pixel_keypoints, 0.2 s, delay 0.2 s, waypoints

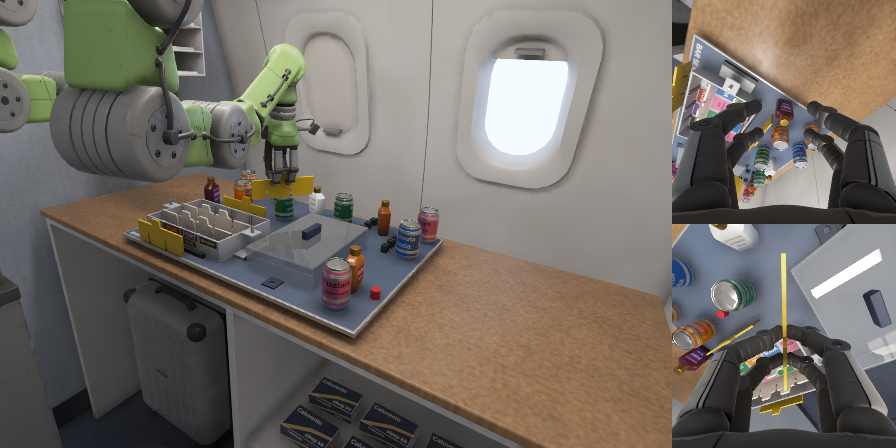R -135 -107 936, -10 87 48, 45 48 -76, 0, tips 18 -5 145, 18 7 145, -18 7 145, -18 -6 144. L -448 -235 1073, 12 92 38, -4 -38 92, 49, tips 18 33 146, 18 -33 146, -18 -33 146, -18 33 146. Base. Camera 435, 5 -92 -38

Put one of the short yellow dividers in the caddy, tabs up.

R401360461398436454406441453t500536471i500451452m500451452r500547455 L325304500342369497334375504t500500500i500500500m500500500r500500500 B500500500
